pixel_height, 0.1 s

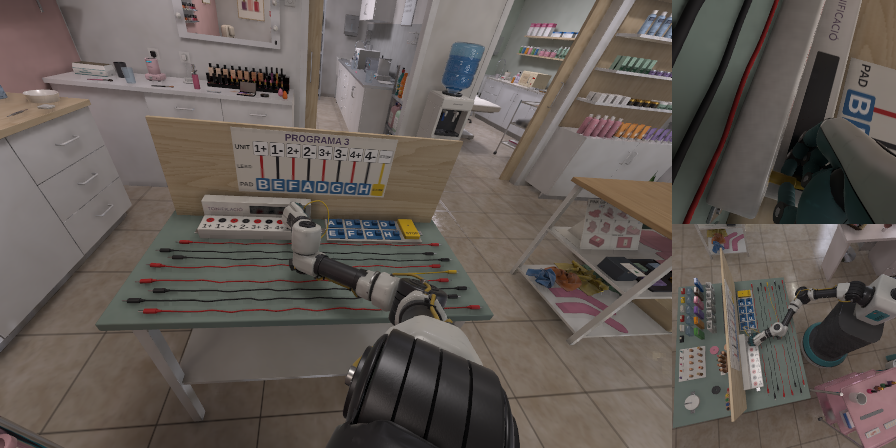R -52 521 704, 38 43 82, -89 -6 45, 0, tips 14 38 105, 18 57 109, 6 45 62, -10 43 56, -22 41 51. Base. Head -62 34. Camera 575, 7 60 80, 99 -11 0

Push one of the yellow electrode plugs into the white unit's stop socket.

R303218051497501497500t501499500i500500500m500500500r500500500l500500500
